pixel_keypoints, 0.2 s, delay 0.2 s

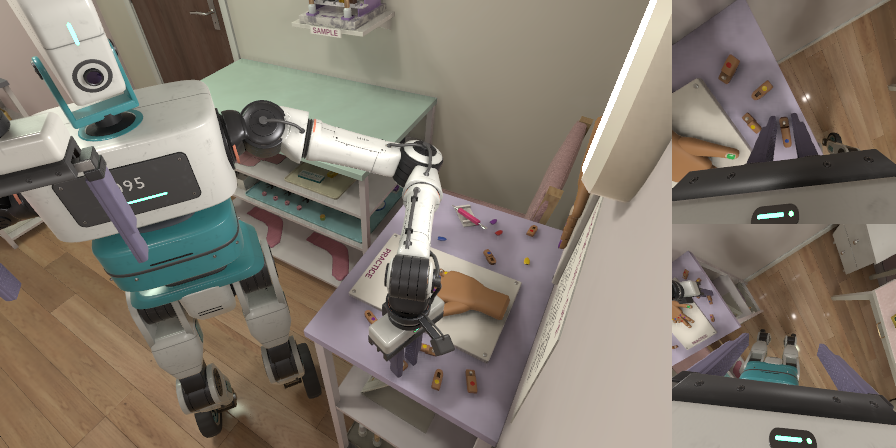R -292 48 447, 9 72 69, -94 28 -18, 128. L 129 264 757, 8 72 69, -80 46 -39, 27. Base. Camera 739, -9 -72 -69

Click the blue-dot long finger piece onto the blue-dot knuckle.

R171436500 L568655501562711508570701494 B500500500
